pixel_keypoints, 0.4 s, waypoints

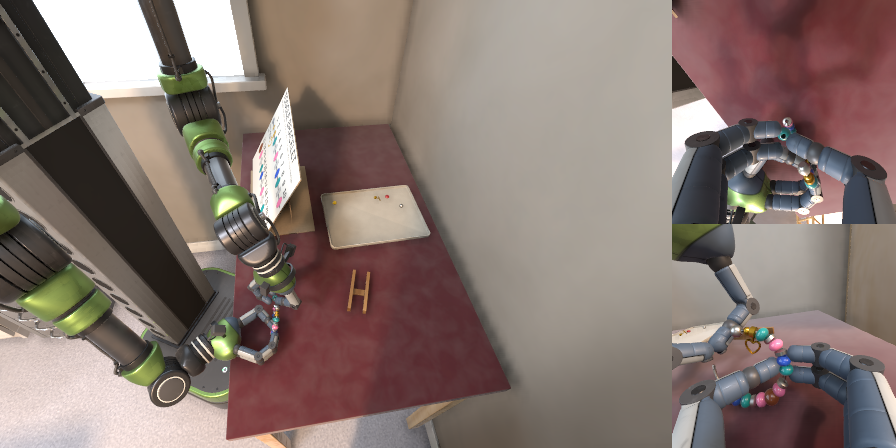R -127 241 695, 99 -8 12, 14 79 -59, 6, tips 0 -12 129, 12 11 131, -12 11 130. L -143 178 723, -16 62 77, 89 43 -16, 3, tips 0 11 129, 12 -11 132, -12 -8 130. Base. Camera 732, 2 -64 -77

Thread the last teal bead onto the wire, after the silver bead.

R388669500442652497443666503t500503499i500496498m500499500 L438574500441615501435610499t500498499i500505498m500500500 B500500500
